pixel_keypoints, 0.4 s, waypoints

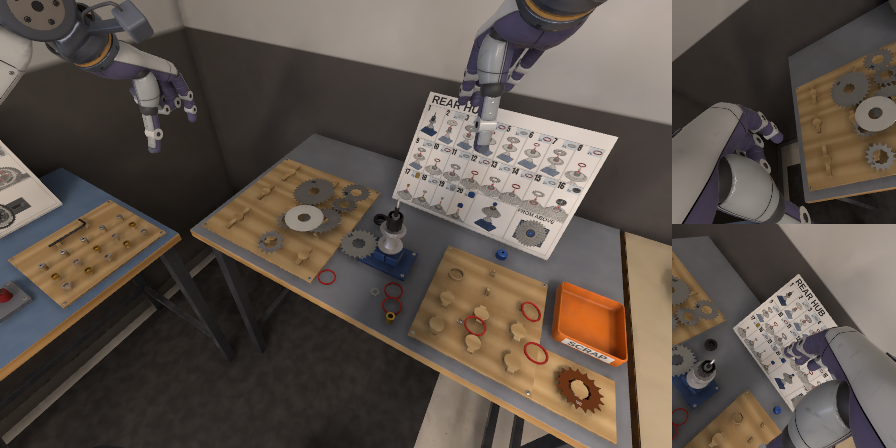R 169 -131 377, 0 70 71, 17 -70 69, 96, tips 15 -12 123, 21 106 124, 4 106 125, -13 107 122, -28 104 102. L -262 -155 501, 0 71 71, -25 69 -68, 58, tips 15 4 125, 16 -95 125, 6 -43 74, -10 -40 66, -21 -39 60. Base. Head 13 45. Camera 596, 0 -70 -71

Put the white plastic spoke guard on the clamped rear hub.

R722283601696466587658388573 L366309680376418671394393631t500487493i501520482m500500500r500500500l500500500 B500500500
